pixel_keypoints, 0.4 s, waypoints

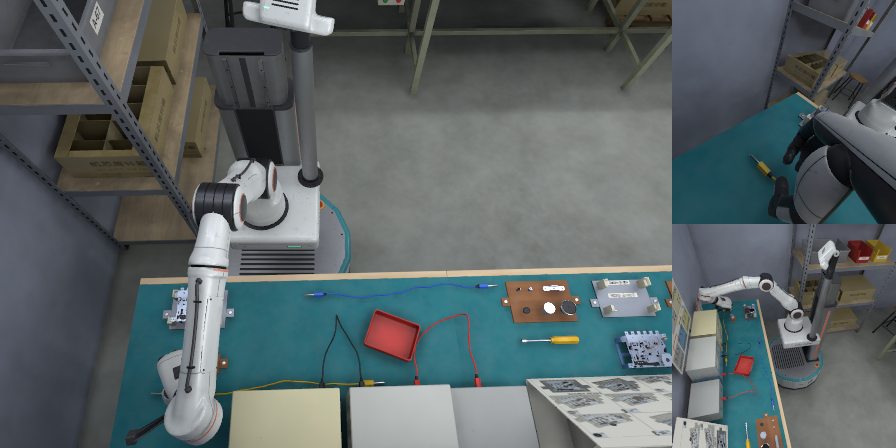R -395 411 1042, -22 59 78, -39 -78 48, 10, tips 24 44 154, 25 90 156, 9 61 105, -14 57 93, -30 55 85. Base. Camera 1164, 1 -44 -90

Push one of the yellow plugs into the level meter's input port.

R333733517338760519334739520t500500500i500500500m500500500r500500500l500501499 B500500500
